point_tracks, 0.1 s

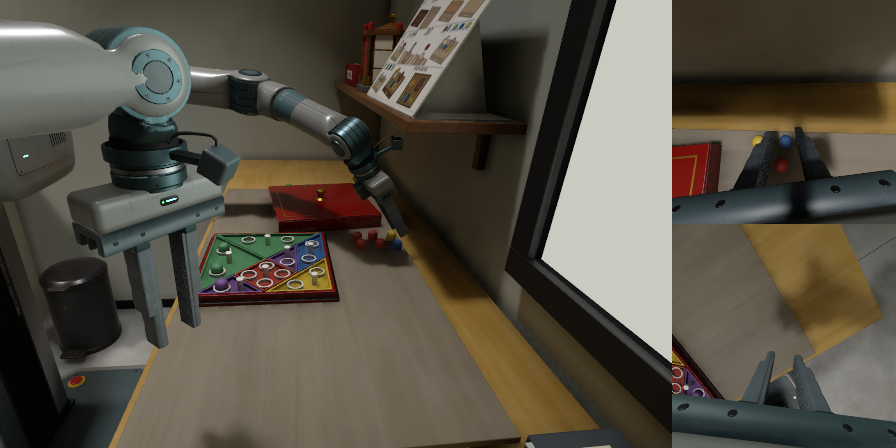R -180 111 422, -4 92 40, -55 31 -77, 31. L 153 7 932, 48 73 49, 28 40 -87, 36. Base. Camera 1247, 4 -92 -40
0: (157.4, 223.9, 0.374)
1: (192.2, 311.5, 0.442)
2: (151.8, 335.2, 0.403)
10: (376.5, 187.9, 0.874)
11: (402.4, 230.6, 0.908)
12: (392.6, 221.4, 0.957)
base: (0.000, 0.000, 0.000)

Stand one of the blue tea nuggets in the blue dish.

0: (157.5, 224.1, 0.375)
1: (192.3, 311.6, 0.442)
2: (152.0, 335.3, 0.403)
10: (375.9, 196.0, 0.882)
11: (401.4, 237.9, 0.916)
12: (391.6, 228.4, 0.965)
